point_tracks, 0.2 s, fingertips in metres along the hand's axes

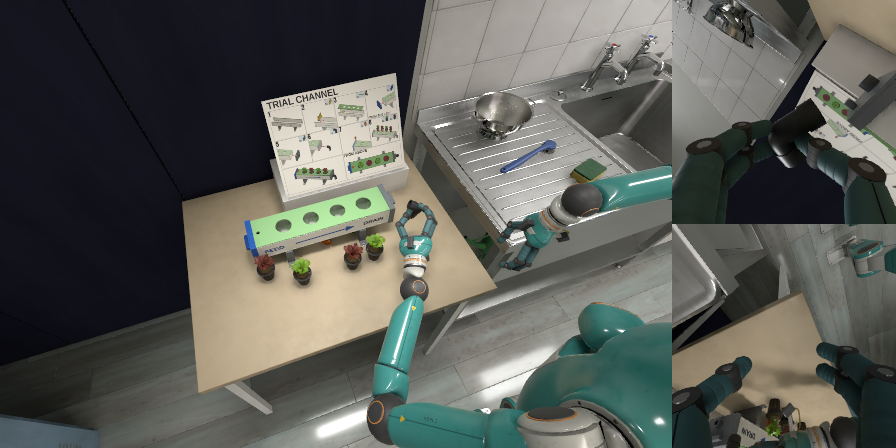R 459 75 908, -30 54 79, -8 81 -58, 64, tips 0 -41 146, 12 40 147, -12 40 147. L 231 -39 963, 13 -89 44, -84 14 53, 20, tips 0 19 144, 12 -19 146, -12 -17 145. Base. Camera 933, -2 -59 -81
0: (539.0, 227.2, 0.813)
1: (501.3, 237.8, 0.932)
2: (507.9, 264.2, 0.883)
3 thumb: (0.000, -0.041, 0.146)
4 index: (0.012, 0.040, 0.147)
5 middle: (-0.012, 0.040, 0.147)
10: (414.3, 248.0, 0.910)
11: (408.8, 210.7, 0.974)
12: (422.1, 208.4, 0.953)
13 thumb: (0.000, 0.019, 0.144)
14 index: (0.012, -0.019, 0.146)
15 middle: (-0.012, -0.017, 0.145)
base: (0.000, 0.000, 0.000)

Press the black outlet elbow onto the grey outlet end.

0: (539.1, 227.1, 0.813)
1: (501.3, 237.7, 0.932)
2: (507.9, 264.2, 0.883)
4 index: (0.012, 0.039, 0.147)
10: (416.4, 243.6, 0.944)
11: (407.9, 207.9, 1.005)
12: (415.6, 205.3, 0.992)
13 thumb: (0.000, -0.016, 0.124)
14 index: (0.012, 0.014, 0.129)
15 middle: (-0.012, 0.011, 0.131)
